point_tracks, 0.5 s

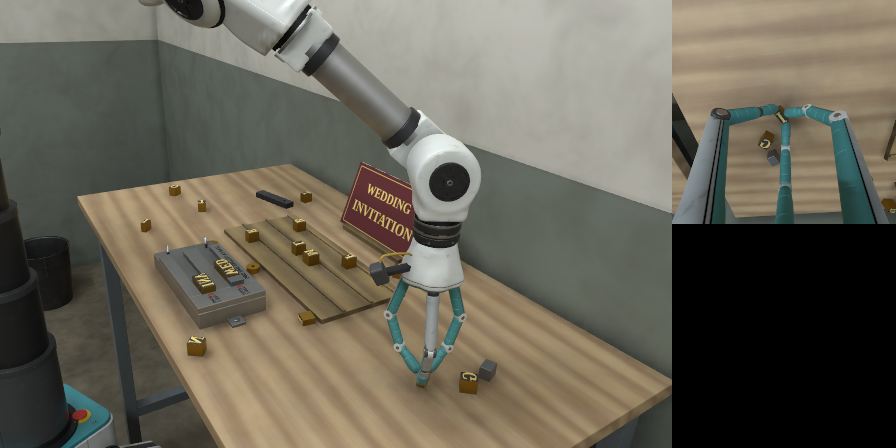R 120 204 788, -3 92 40, 6 -39 92, 15, tips 0 -18 199, 6 4 196, -14 11 199. Base. Camera 529, 3 -92 -40
0: (428.3, 294.2, 0.740)
1: (421.0, 376.0, 0.772)
2: (419.1, 360.1, 0.804)
3: (0.000, -0.018, 0.199)
4: (0.006, 0.004, 0.196)
5: (-0.014, 0.011, 0.199)
base: (0.000, 0.000, 0.000)

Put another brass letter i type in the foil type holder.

0: (386.0, 230.8, 0.768)
1: (377.6, 310.2, 0.804)
2: (379.1, 303.2, 0.822)
3: (0.000, -0.009, 0.197)
4: (0.005, 0.003, 0.196)
5: (-0.006, -0.001, 0.196)
